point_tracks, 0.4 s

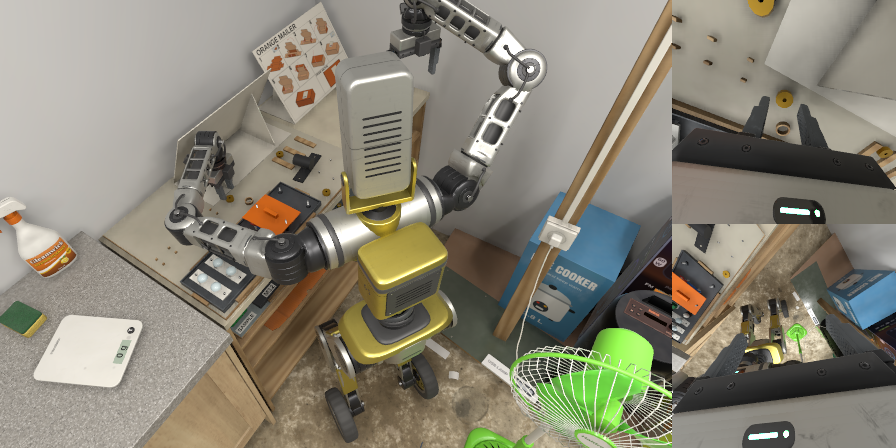R 192 -377 1114, 5 62 78, 90 -37 23, 110. L -355 -107 1421, 6 62 79, 32 -76 57, 40. Base. Camera 1088, -6 -62 -78
0: (414.8, 28.8, 1.020)
1: (388.4, 82.1, 1.099)
2: (432.4, 67.0, 1.129)
10: (215.4, 163.1, 1.327)
11: (229.7, 183.4, 1.438)
12: (221.0, 196.7, 1.404)
base: (0.000, 0.000, 0.000)

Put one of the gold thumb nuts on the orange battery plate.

10: (218.6, 169.7, 1.351)
11: (232.4, 189.2, 1.462)
12: (223.9, 202.3, 1.428)
